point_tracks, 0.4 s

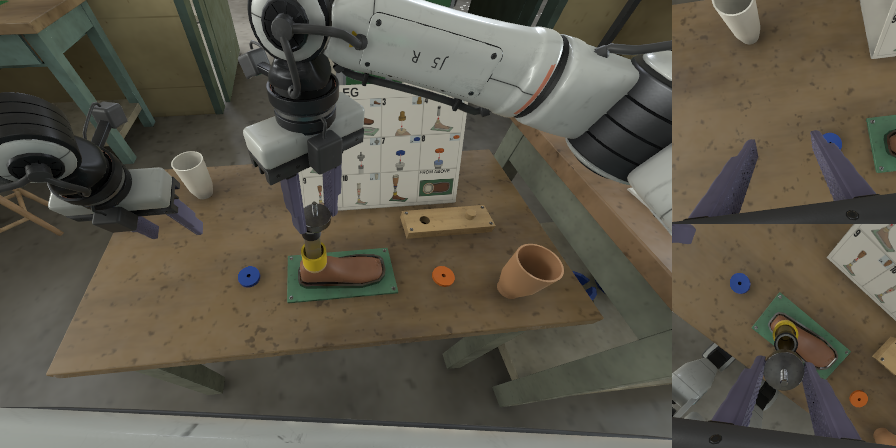R -32 -14 427, 0 60 80, 81 -47 36, 46. L -287 8 495, -4 33 94, 99 -9 7, 66. Base. Head 2 53. Camera 577, 0 -61 -79
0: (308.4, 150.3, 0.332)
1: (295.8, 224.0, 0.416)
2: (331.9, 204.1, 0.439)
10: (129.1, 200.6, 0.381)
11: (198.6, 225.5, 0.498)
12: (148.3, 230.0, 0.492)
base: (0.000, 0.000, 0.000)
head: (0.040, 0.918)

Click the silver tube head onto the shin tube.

0: (303.2, 148.4, 0.345)
1: (294.8, 219.3, 0.430)
2: (324.8, 203.1, 0.450)
10: (129.1, 200.7, 0.381)
11: (198.6, 225.5, 0.498)
12: (148.3, 230.1, 0.492)
head: (0.040, 0.917)
